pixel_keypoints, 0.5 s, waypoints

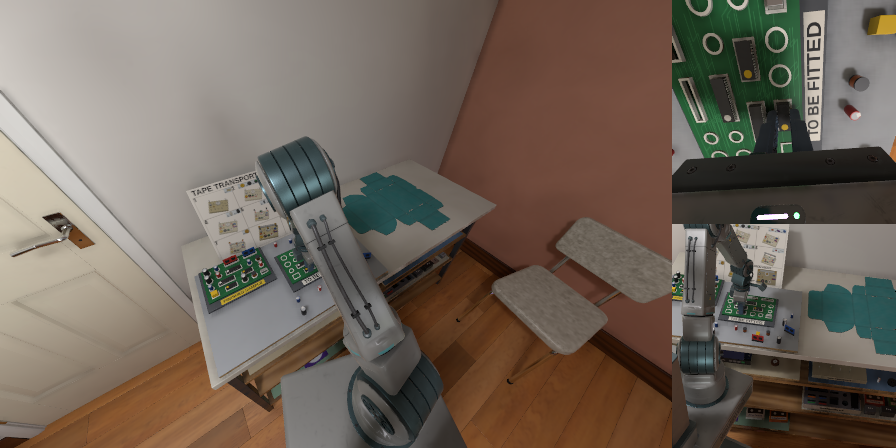R -99 156 824, 0 72 70, 55 59 -60, 14. Base. Camera 727, 0 -72 -69

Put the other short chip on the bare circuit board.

R470534514471562507475567517
